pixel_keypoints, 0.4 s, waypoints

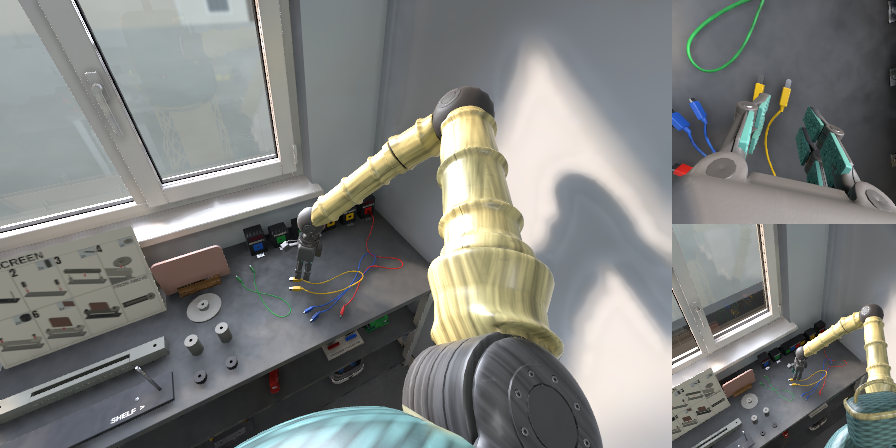R -116 162 1007, -18 74 65, 4 -66 75, 46. Camera 845, 0 -75 -66

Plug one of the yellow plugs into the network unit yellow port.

R470548523464587531467573513
